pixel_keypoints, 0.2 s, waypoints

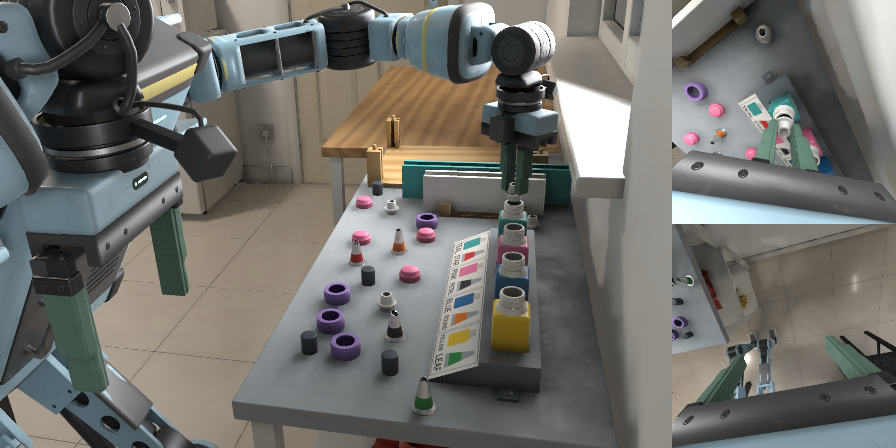R -142 68 466, 5 91 41, -23 41 -88, 110. L 280 -63 1031, 5 92 40, 53 31 -79, 18. Base. Camera 515, -5 -91 -41

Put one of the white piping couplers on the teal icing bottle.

R267402500 L681332501684448504669440498
